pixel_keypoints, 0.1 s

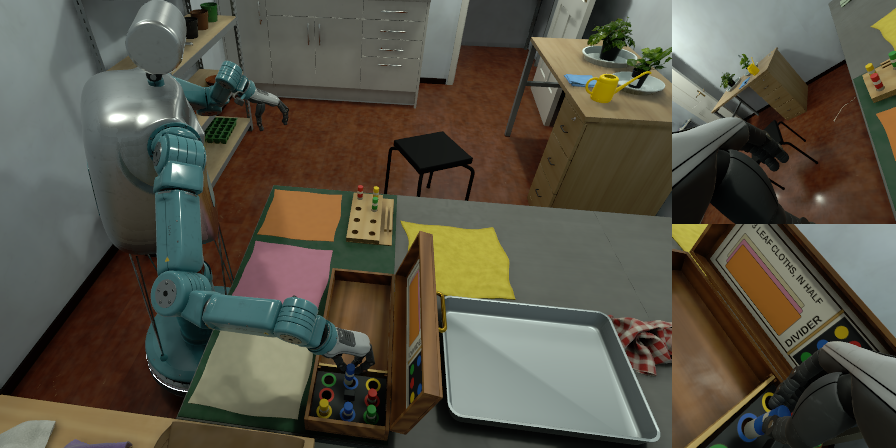R 32 303 901, 1 76 65, 99 -9 9, 10, tips 16 33 124, 21 55 125, 4 59 126. L -220 -350 1466, 7 72 69, -91 33 -25, 70, tips 15 -4 125, 21 -89 126, 4 -89 125. Base. Camera 927, 0 -75 -66

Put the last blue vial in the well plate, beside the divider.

R514657505511708504520706502t498508498i501499500m500492496 L430302500423356499450344501t500500500i500500499m500500501
